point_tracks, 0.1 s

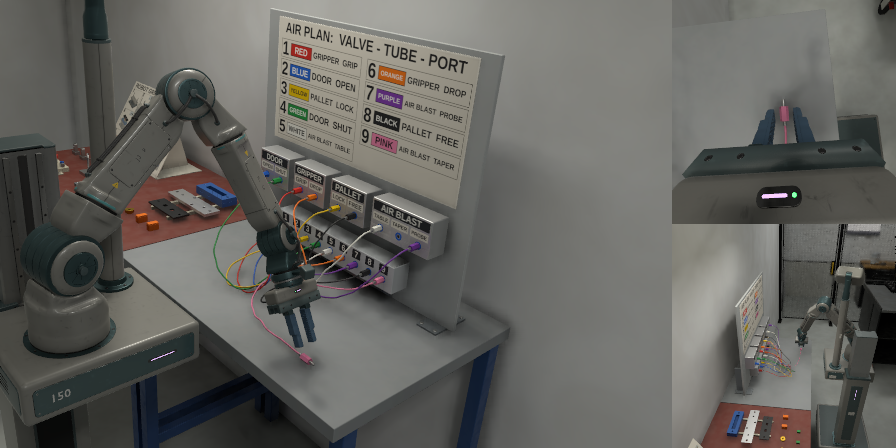R -67 248 1382, 27 96 2, -74 22 -64, 26. Base. Camera 1686, 8 -91 -40
0: (288.7, 284.5, 1.380)
1: (311.7, 334.6, 1.397)
2: (295.5, 341.7, 1.368)
base: (0.000, 0.000, 0.000)

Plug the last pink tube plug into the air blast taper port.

0: (288.7, 285.5, 1.381)
1: (311.7, 335.6, 1.398)
2: (295.5, 342.7, 1.369)
